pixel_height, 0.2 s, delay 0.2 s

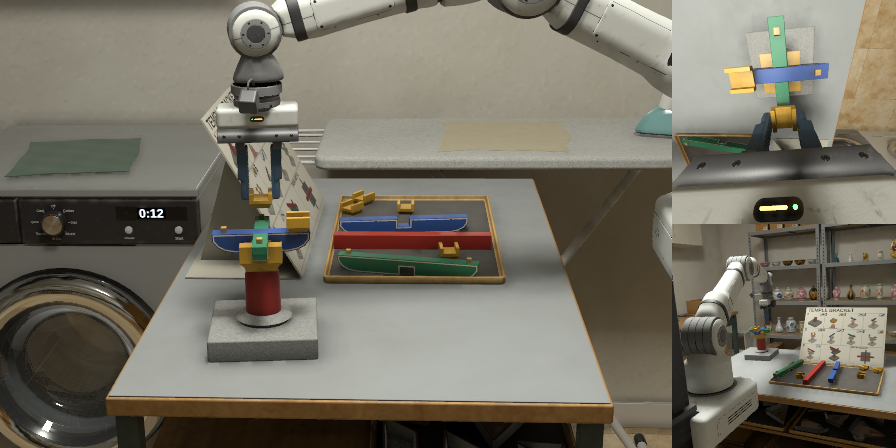R -114 442 1509, 0 100 0, -100 0 -4, 32. Base. Camera 648, -1 31 95, 100 2 0

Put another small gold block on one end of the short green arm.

R260200190500500500494 B500500500
